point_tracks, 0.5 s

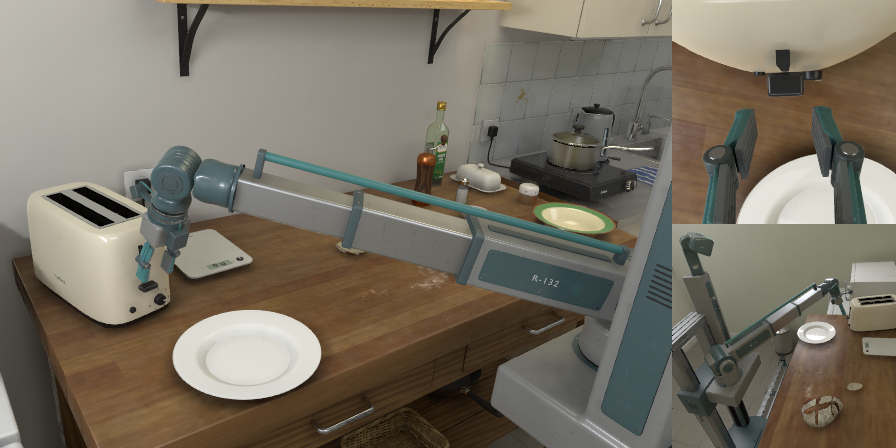R -340 84 1110, -34 74 58, 64 -27 72, 41. Base. Camera 684, 6 -91 -40
0: (165.4, 220.1, 1.041)
1: (140.2, 273.2, 1.088)
2: (168.2, 262.5, 1.132)
base: (0.000, 0.000, 0.000)

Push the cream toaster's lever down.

0: (183.2, 202.3, 0.990)
1: (142.5, 263.7, 1.018)
2: (196.6, 243.7, 1.101)
